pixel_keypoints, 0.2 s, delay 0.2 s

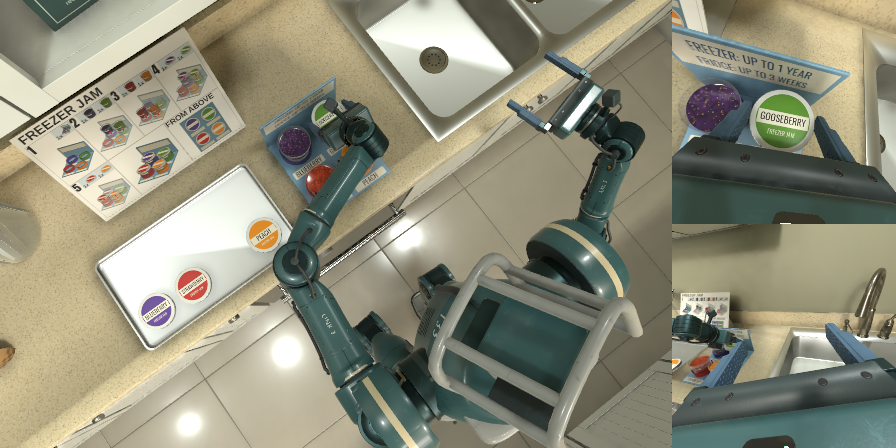R 392 -285 1005, -78 -61 17, 61 -79 -3, 110. L -15 -258 1204, -41 -42 81, 80 -59 10, 86. Base. Camera 1239, 0 -16 -99

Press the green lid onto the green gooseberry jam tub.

R745337500 L515359514508321512477356513 B500500500
